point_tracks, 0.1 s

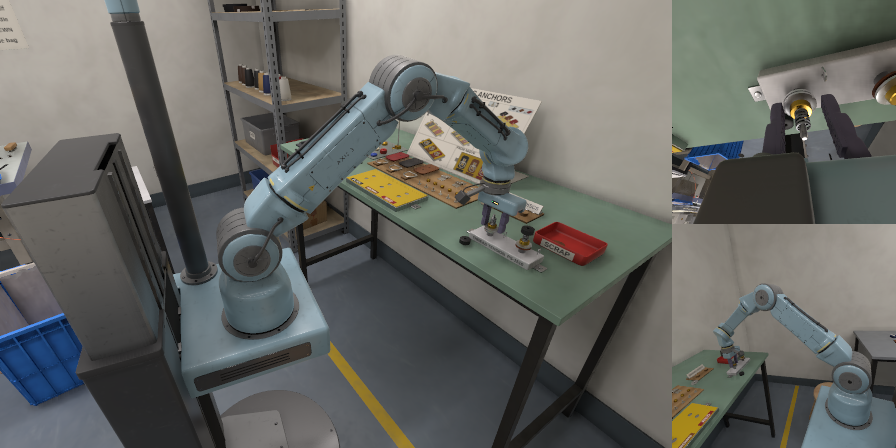R 387 -8 924, 3 86 51, 53 42 -73, 38. Base. Camera 1386, -3 -86 -52
0: (495.6, 176.7, 0.863)
1: (476.9, 215.5, 0.945)
2: (495.8, 224.8, 0.903)
base: (0.000, 0.000, 0.000)

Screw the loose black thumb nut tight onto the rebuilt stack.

0: (495.5, 172.6, 0.859)
1: (476.9, 211.9, 0.942)
2: (495.7, 221.0, 0.900)
